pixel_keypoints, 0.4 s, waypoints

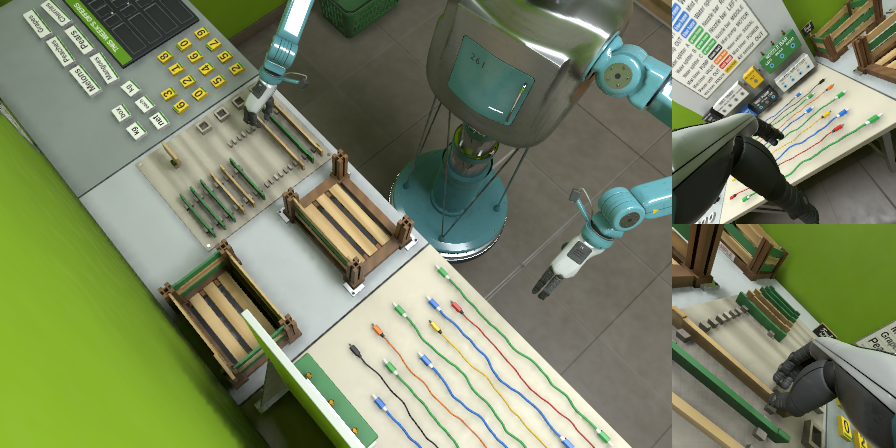R -210 -298 1662, -1 38 92, -75 60 -26, 15, tips 15 32 125, 24 62 125, 6 62 125. L 488 109 1317, 0 38 92, 64 -71 29, 96, tips 15 12 123, 21 -106 124, 4 -106 125. Base. Camera 1476, 0 -38 -92

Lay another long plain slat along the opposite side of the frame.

R422313512430344511423352512t500500500i500500500m500499500 L734544500
